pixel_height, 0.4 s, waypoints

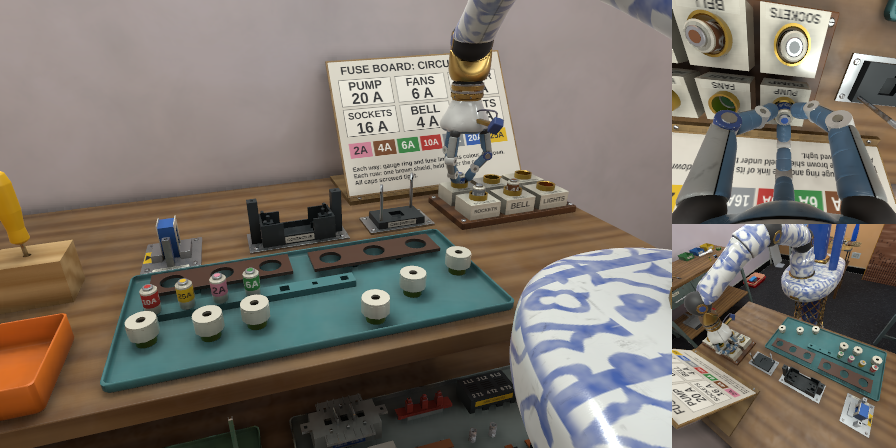R 240 302 858, -1 100 -1, -99 -1 15, 17, tips 0 -16 146, 15 9 146, -14 8 146. Base. Camera 371, -2 43 90, 100 4 0

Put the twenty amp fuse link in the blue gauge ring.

R459173069500500500503t500498500i502501500m498501500 B500500500
